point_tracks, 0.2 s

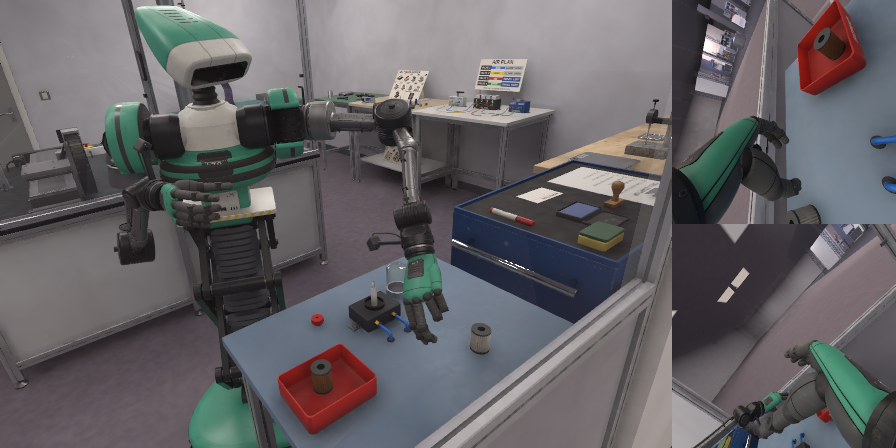R -224 -59 798, 100 -5 2, 4 33 -94, 96, tips 15 -12 123, 21 106 124, 4 106 125, -13 107 122, -28 104 102. L 188 199 802, 44 88 19, 41 -39 82, 55, tips 15 -12 125, 24 -82 125, 7 -82 125, -10 -40 66, -21 -39 60. Base. Camera 611, -7 -91 -41
0: (157.3, 195.4, 0.795)
1: (225.9, 185.4, 0.853)
2: (212.3, 201.0, 0.743)
3: (0.015, -0.012, 0.123)
4: (0.021, 0.106, 0.124)
5: (0.004, 0.106, 0.125)
6: (-0.013, 0.107, 0.122)
7: (-0.028, 0.104, 0.102)
10: (406.3, 272.6, 0.779)
11: (435.5, 313.9, 0.833)
12: (427.0, 336.8, 0.771)
13: (0.015, -0.012, 0.125)
14: (0.024, -0.082, 0.125)
15: (0.007, -0.082, 0.125)
16: (-0.010, -0.040, 0.066)
17: (-0.021, -0.039, 0.060)
base: (0.000, 0.000, 0.000)

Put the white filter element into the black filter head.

0: (157.1, 195.4, 0.795)
1: (225.8, 185.3, 0.853)
2: (212.1, 201.0, 0.743)
10: (431.3, 270.0, 0.786)
11: (457.5, 309.4, 0.845)
12: (455.0, 332.2, 0.781)
14: (0.024, -0.081, 0.125)
15: (0.007, -0.081, 0.125)
